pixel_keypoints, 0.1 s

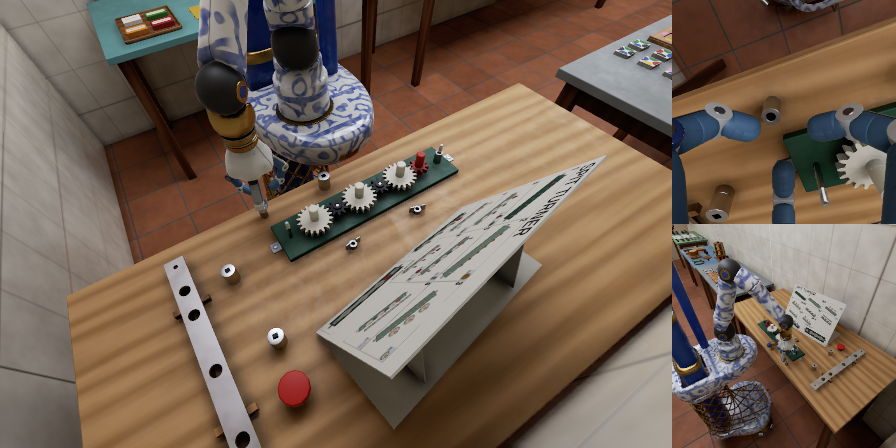R -156 -60 680, 6 56 82, 95 23 -22, 38, tips 0 -27 132, 24 13 132, -24 13 132. Base. Camera 1423, -5 -57 -82

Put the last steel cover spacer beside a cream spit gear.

R408409525410464521436473520t500499500i500500500m500500500 B500500500
